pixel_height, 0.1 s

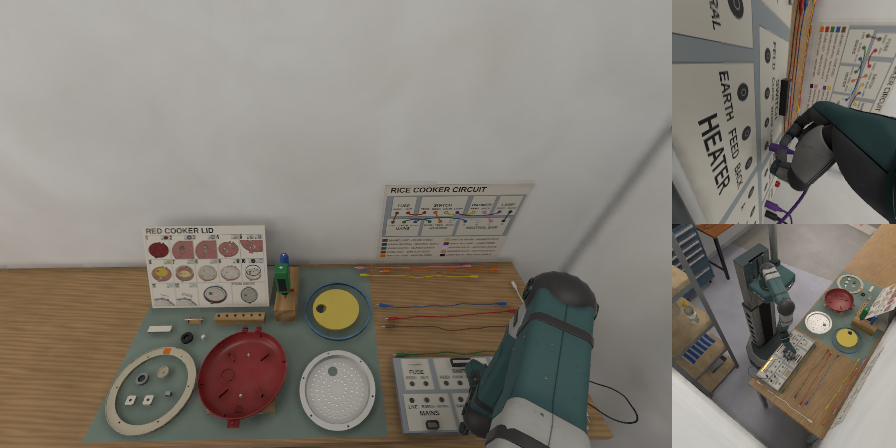R 446 928 375, 75 64 17, -21 -1 98, 1, tips 17 34 107, 19 55 110, 7 45 62. Base. Camera 977, 0 66 75, 100 0 0

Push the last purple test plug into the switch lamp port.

R488380040499500500499t503522486i505478482m500500500 B500500500
